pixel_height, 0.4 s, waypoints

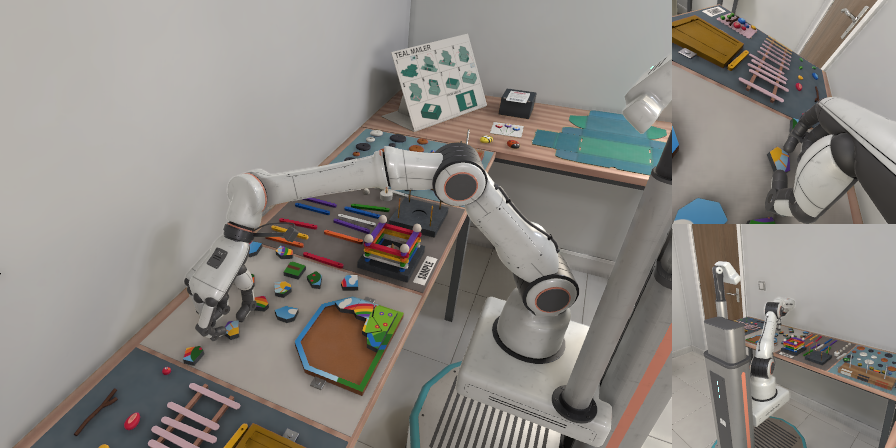R -232 778 737, 3 100 -6, -60 -3 -80, 17, tips 25 39 155, 25 93 156, 9 61 98, -14 57 87, -30 57 79. Camera 787, -1 57 82, 100 1 0

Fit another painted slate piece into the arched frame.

R244318035500500500485t500510497i502490496m500500495r499501495l500501497
